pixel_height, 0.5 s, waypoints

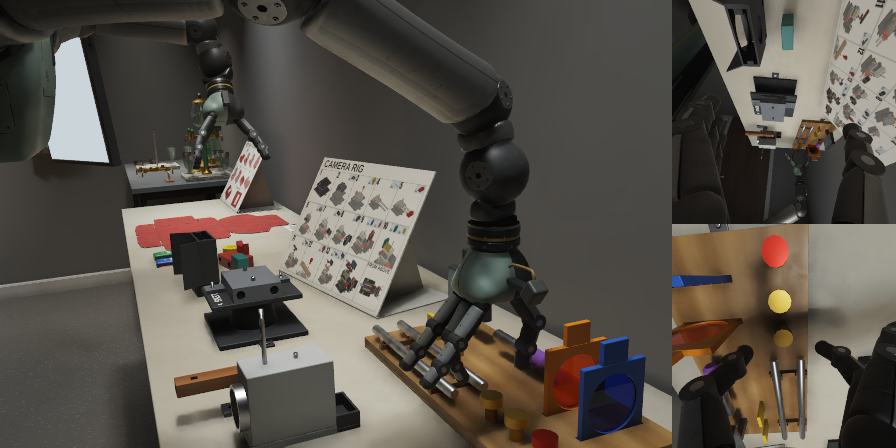R 174 330 688, 0 100 0, -94 0 -34, 67, tips 0 -43 145, 23 100 131, 0 42 146, -23 103 129. L -236 127 1345, 16 88 -45, 94 1 35, 126, tips 0 76 145, 23 -74 147, 0 -74 147, -23 -74 147. Base. Camera 406, -1 21 98, 100 5 0

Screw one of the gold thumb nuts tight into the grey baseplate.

R491362076500500500499t500500499i500503497m500500500r500499500 L230155279 B500500500
